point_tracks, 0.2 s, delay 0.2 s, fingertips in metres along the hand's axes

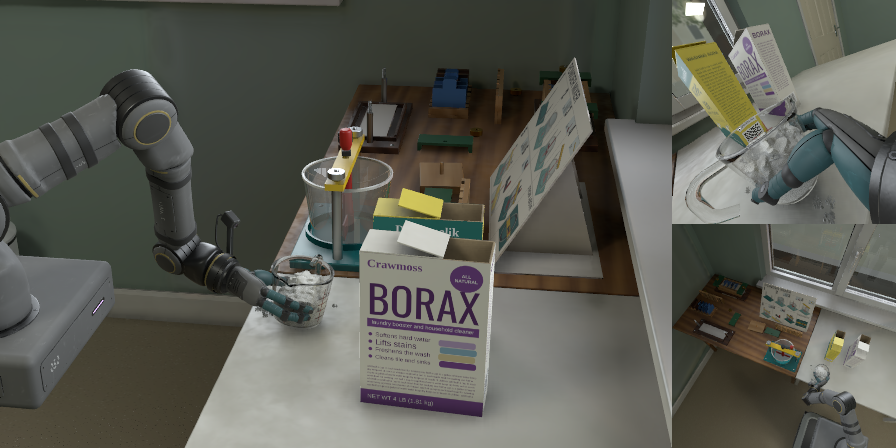R -55 116 1599, 93 23 30, 19 41 -89, 79, tips 12 -10 102, 17 84 105, 2 79 106. Base. Camera 821, -1 -91 -42
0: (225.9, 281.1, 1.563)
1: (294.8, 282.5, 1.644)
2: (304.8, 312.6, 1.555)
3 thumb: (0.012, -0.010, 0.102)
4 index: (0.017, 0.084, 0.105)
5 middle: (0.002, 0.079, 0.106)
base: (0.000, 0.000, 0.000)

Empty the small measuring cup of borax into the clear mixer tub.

0: (225.0, 266.1, 1.552)
1: (295.0, 270.0, 1.626)
2: (303.7, 295.6, 1.550)
3 thumb: (0.013, 0.027, 0.104)
4 index: (0.017, 0.059, 0.108)
5 middle: (0.004, 0.061, 0.104)
